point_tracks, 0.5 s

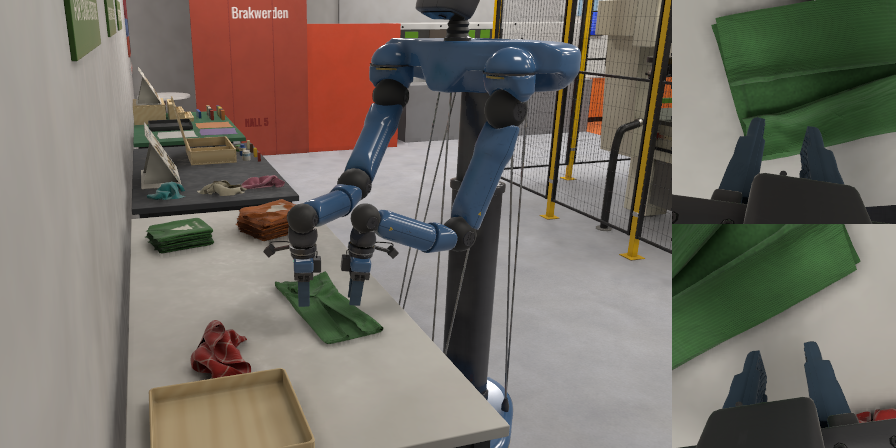R -85 195 1661, 0 94 34, 7 34 -94, 34. L 49 194 1669, -12 93 34, -7 -34 94, 33. Base. Camera 800, 0 -95 -31
0: (302.1, 255.1, 1.620)
1: (302.7, 292.4, 1.686)
2: (303.1, 301.7, 1.635)
10: (359.2, 254.5, 1.629)
11: (352.5, 291.6, 1.694)
12: (354.4, 300.7, 1.644)
base: (0.000, 0.000, 0.000)

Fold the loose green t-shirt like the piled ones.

0: (302.1, 255.1, 1.620)
1: (302.6, 292.4, 1.686)
2: (303.0, 301.8, 1.635)
10: (359.2, 254.6, 1.629)
11: (352.4, 291.7, 1.694)
12: (354.4, 300.7, 1.644)
base: (0.026, -0.086, 0.272)
